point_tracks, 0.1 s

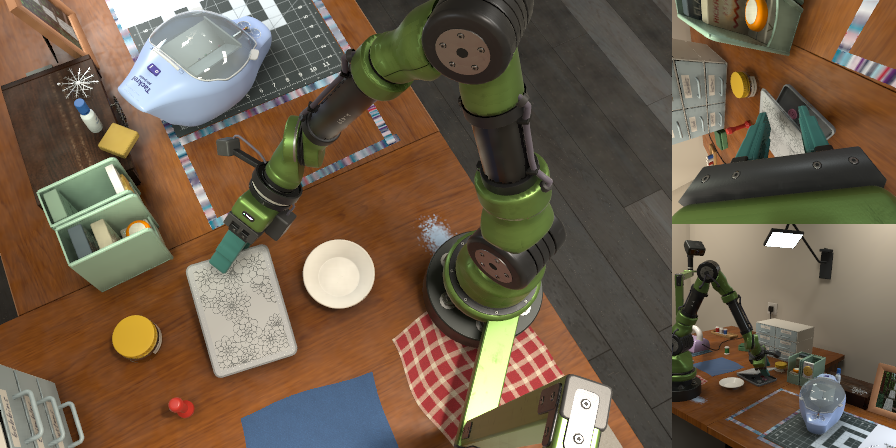R -153 42 879, -52 67 53, 33 -41 85, 41. Camera 1649, -1 -39 -92
0: (267.9, 194.8, 0.816)
1: (218.6, 262.2, 0.853)
2: (239.0, 242.9, 0.905)

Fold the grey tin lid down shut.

0: (267.8, 196.4, 0.835)
1: (218.3, 261.4, 0.872)
2: (240.0, 244.2, 0.924)
